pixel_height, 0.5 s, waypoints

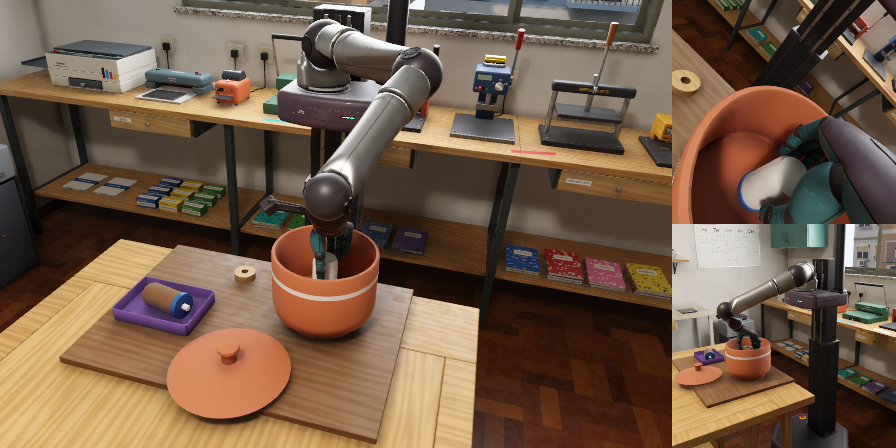R -4 574 857, 0 100 0, 8 0 100, 54, tips 15 12 125, 22 81 126, 4 81 126, -13 82 122, -27 84 109. Base. Camera 717, 2 49 87, 100 -4 0

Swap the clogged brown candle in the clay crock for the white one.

R323265142500359500499t500499500i500500500m500500500r500500500l500500500 B500500500
